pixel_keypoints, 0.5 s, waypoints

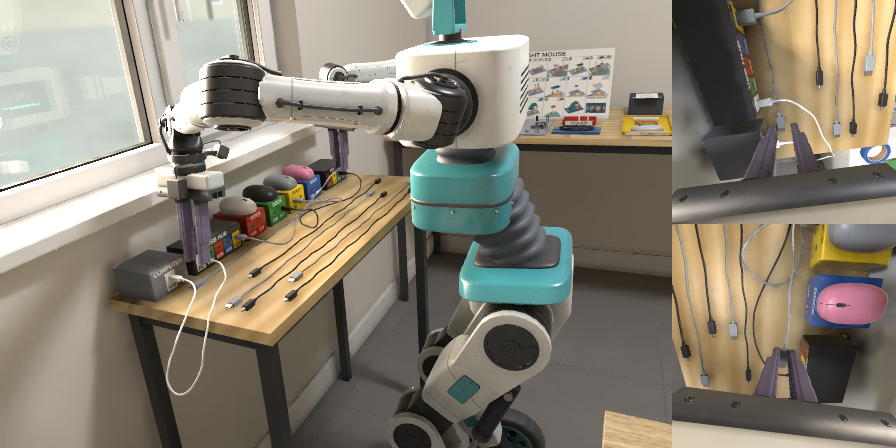R 14 -170 1555, 8 87 49, -84 -20 50, 15. L -271 62 1048, 3 97 25, 89 9 -45, 25. Base. Camera 471, -9 -93 -36

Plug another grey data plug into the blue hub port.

R516337553522395553516393548 L386442579400527578384524577 B500500500
